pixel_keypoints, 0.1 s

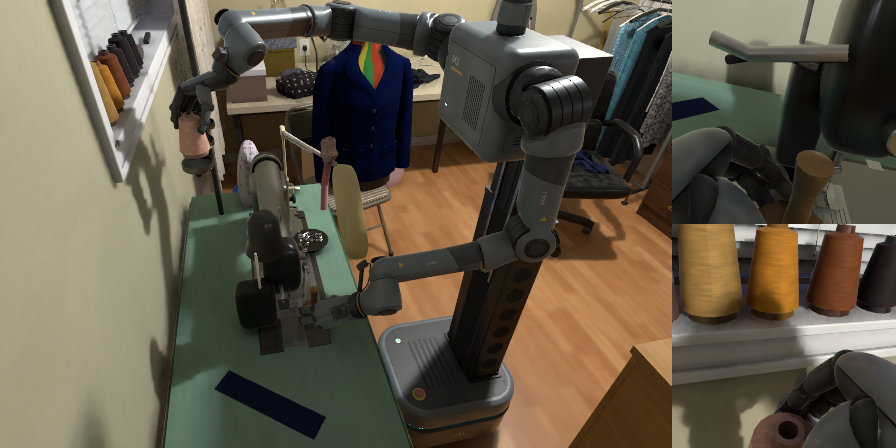R -340 -230 991, -21 97 15, -92 -24 30, 44, tips 17 14 124, 26 74 125, 6 77 125, -15 69 121. L -56 221 1124, -40 16 90, 84 -32 43, 53, tips 18 -9 124, 26 -79 125, 6 -79 125, -14 -43 57. Camera 1653, 1 -80 -60

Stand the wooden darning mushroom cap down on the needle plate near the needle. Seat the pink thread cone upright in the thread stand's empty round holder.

R362273500362354502345348498t501515498i499493499m500493499r500500500 L496625500488617497468630503t500484499i499508500m500506499r500500500
